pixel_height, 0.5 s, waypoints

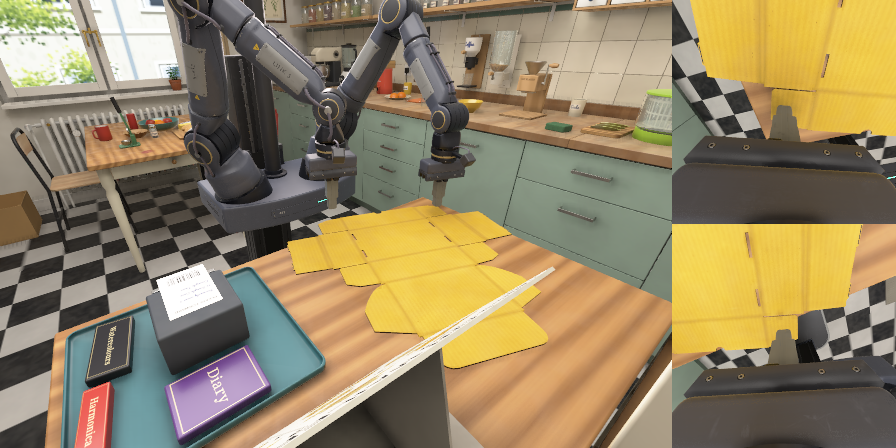R -17 337 709, -1 100 0, -96 -1 -28, 0. L 273 385 810, -1 100 0, -96 -1 -27, 0. Base. Camera 419, -1 49 87, 100 2 0

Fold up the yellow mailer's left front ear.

R337218032500500499500 L436202029500500500501 B500500500
